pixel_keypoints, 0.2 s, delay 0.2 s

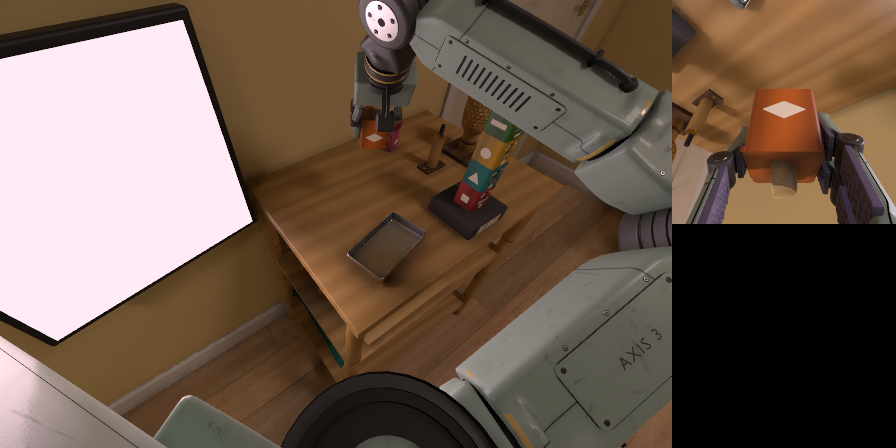R 71 -188 547, 1 19 98, -100 -2 1, 49. Base. Camera 504, 0 -66 -75

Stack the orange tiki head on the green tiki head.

R596207370608305372573294408 B500500500
